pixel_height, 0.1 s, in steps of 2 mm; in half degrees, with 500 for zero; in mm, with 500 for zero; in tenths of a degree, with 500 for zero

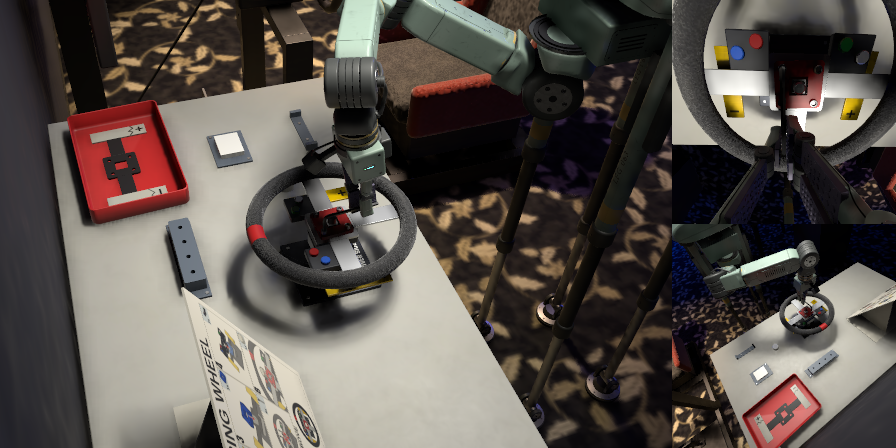R 77 838 868, 14 99 6, -35 -1 94, 4. Base. Camera 1844, 3 71 70, 100 -4 0

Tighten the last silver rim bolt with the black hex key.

R365207503498511499496 B500500500
